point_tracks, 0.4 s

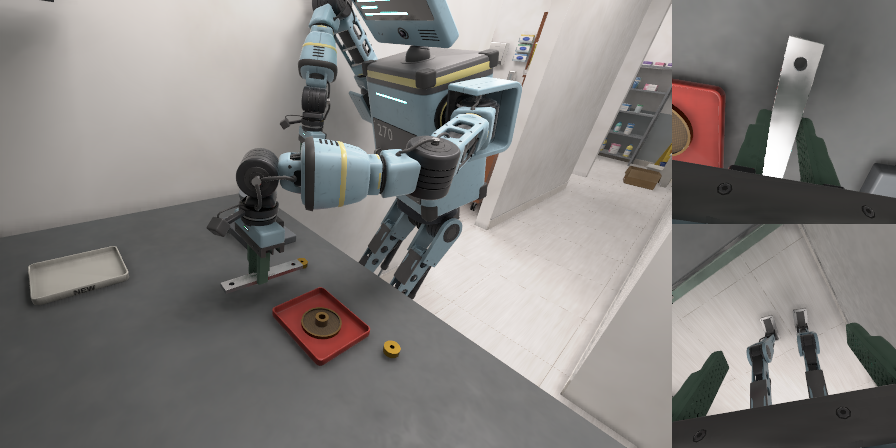R -88 -185 1082, -12 88 46, -40 -46 79, 110. L -154 96 659, -12 88 45, -61 -42 67, 25. Base. Camera 461, 12 -88 -46
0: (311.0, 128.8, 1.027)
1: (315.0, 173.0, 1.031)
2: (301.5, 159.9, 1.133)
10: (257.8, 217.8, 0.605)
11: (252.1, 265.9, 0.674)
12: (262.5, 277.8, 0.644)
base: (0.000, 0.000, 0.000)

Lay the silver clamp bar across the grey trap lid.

0: (311.0, 128.8, 1.027)
1: (315.0, 173.0, 1.031)
2: (301.4, 159.9, 1.134)
10: (256.6, 169.5, 0.641)
11: (256.1, 222.2, 0.704)
12: (256.7, 226.8, 0.687)
